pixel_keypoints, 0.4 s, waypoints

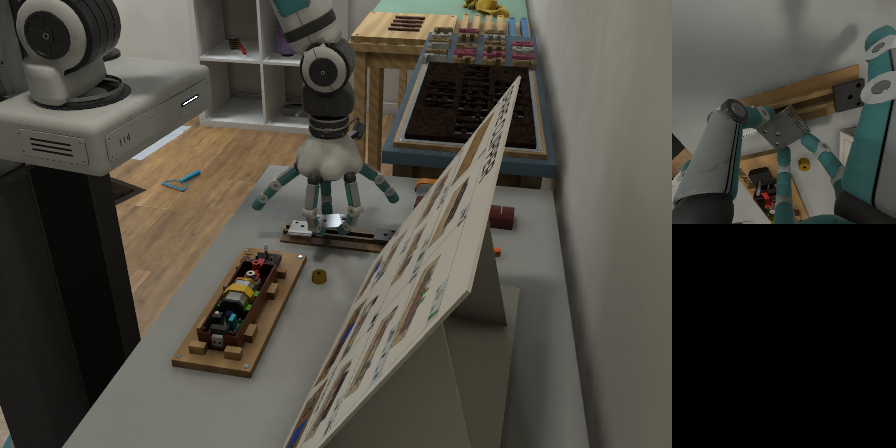R -10 -8 1056, 0 87 50, 12 49 -86, 45, tips 0 -31 147, 110 -36 130, 18 25 147, -18 24 146, -112 -37 129. Base. Camera 1364, 0 -87 -50

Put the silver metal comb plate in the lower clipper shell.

R465388460457486453477504473t500507498i501500499m499496499r503495499l500500500 B500500500
